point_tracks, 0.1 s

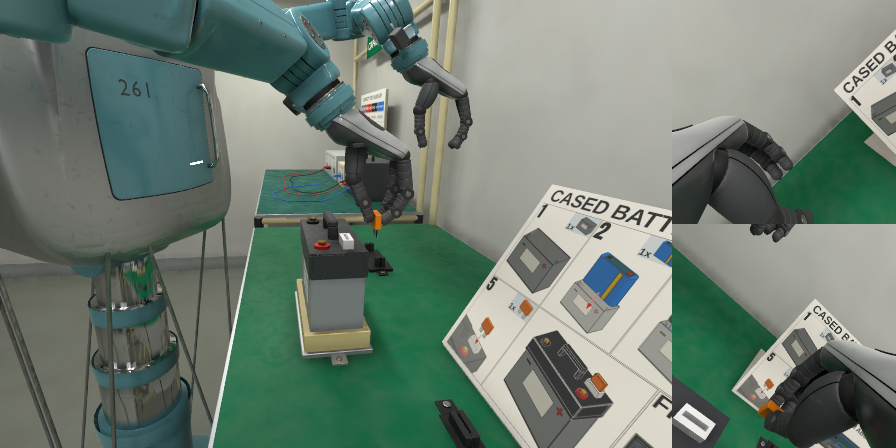R 55 -15 481, 2 96 27, 99 -5 10, 3, tips 15 38 124, 21 56 125, 5 56 125. L 183 -148 627, -2 96 27, -99 2 -13, 45, tips 15 -17 124, 21 -77 125, 4 -77 126. Base. Camera 345, 2 -96 -27
0: (376.6, 119.8, 0.449)
1: (367.0, 212.2, 0.480)
2: (383.5, 211.5, 0.483)
3: (0.015, 0.038, 0.124)
4: (0.021, 0.056, 0.125)
5: (0.005, 0.056, 0.125)
10: (445.7, 65.8, 0.594)
11: (421.0, 139.0, 0.622)
12: (455.8, 139.6, 0.631)
13: (0.015, -0.017, 0.124)
14: (0.021, -0.077, 0.125)
15: (0.004, -0.077, 0.126)
base: (0.000, 0.000, 0.000)

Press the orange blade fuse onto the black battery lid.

0: (354.2, 117.4, 0.483)
1: (347.4, 203.7, 0.515)
2: (361.0, 203.2, 0.517)
3: (0.019, 0.066, 0.110)
4: (0.020, 0.035, 0.115)
5: (0.005, 0.046, 0.121)
10: (445.7, 65.8, 0.594)
11: (421.2, 139.0, 0.623)
12: (455.7, 139.6, 0.631)
15: (0.004, -0.076, 0.126)
